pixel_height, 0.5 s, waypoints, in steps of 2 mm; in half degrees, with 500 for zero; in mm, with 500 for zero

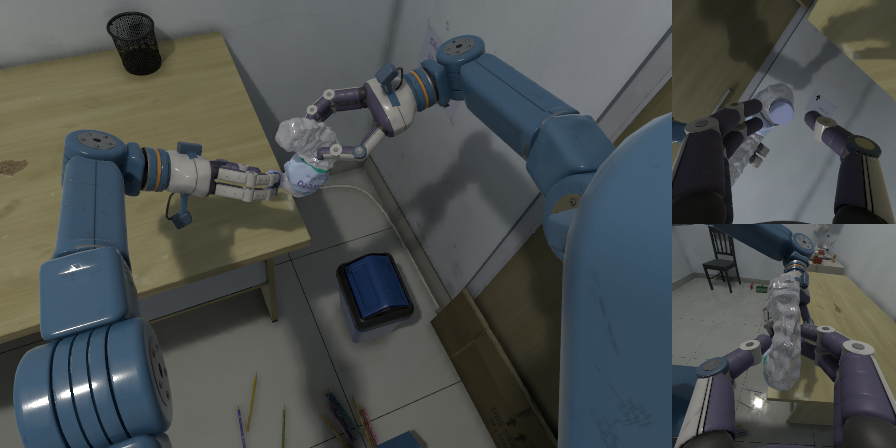R 20 505 462, -87 32 -37, -43 -14 89, 29, tips 0 -22 145, 12 24 146, -12 24 146. L -70 578 441, 84 44 31, -51 49 71, 46, tips 0 32 145, 12 -32 146, -12 -32 147. Camera 1500, 7 85 53, 100 -9 0

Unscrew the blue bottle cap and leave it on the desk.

R319138498500500500485t500510497i500493498m500491498 L269178458500500500478t500487497i500510498m500511498
